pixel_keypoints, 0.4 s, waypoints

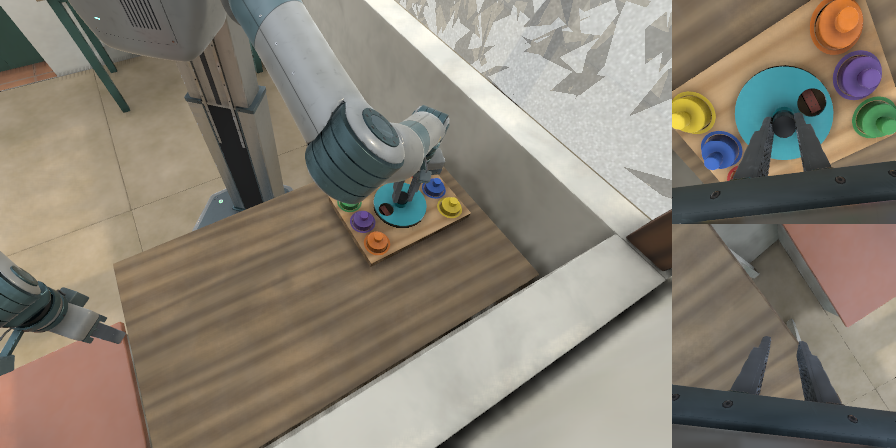R -476 227 666, -3 50 87, -96 -26 11, 38. L 187 -77 898, -3 50 87, -99 9 -8, 30. Base. Camera 804, 3 -50 -87

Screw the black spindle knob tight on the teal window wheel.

R232640501284667500260655500 L575415501560450512570465490 B500500500
